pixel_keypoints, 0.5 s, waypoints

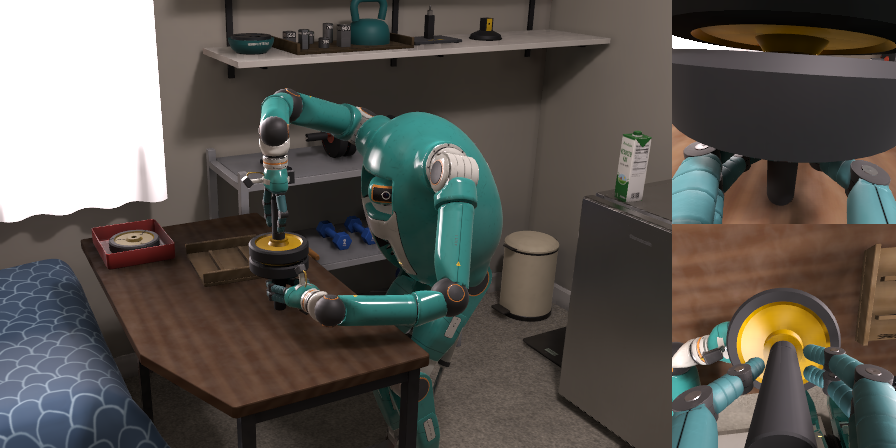R -145 -1 1893, 1 94 35, -36 -32 87, 37, tips 0 -28 146, 12 27 147, -12 27 147. L -141 152 1943, -54 -21 81, 84 -19 51, 25, tips 0 22 145, 12 -21 147, -12 -21 146. Base. Camera 893, 1 -94 -35

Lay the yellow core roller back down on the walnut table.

R439429500453499511429498489t500500500i500500500m500500500 L468607500450585498439589502t500476490i500521492m500519493 B500500500
